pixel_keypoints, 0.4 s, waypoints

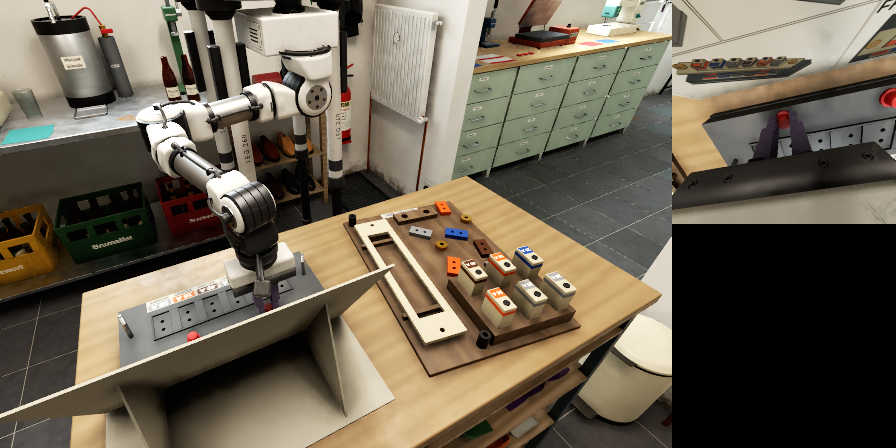R -128 154 675, 1 80 60, -89 29 -36, 16. Base. Camera 579, -1 -80 -60

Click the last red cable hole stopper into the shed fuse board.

R422548495436615492426621501 B500500500
